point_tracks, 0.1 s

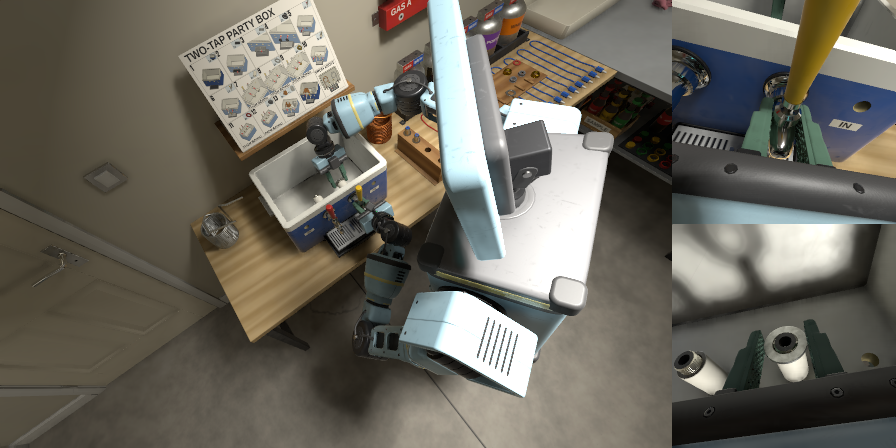R 12 -157 1132, 35 69 63, 82 -55 15, 40. L 82 -71 1070, -46 -48 74, 82 -55 15, 23. Base. Camera 1079, -16 -46 -87
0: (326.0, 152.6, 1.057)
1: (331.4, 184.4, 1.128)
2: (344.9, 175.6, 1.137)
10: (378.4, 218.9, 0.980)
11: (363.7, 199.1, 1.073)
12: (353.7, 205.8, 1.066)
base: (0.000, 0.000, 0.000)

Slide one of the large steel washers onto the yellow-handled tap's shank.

0: (326.9, 153.4, 1.054)
1: (336.7, 182.4, 1.129)
2: (341.4, 179.3, 1.132)
10: (378.4, 218.7, 0.981)
11: (361.2, 200.6, 1.072)
12: (356.5, 203.7, 1.069)
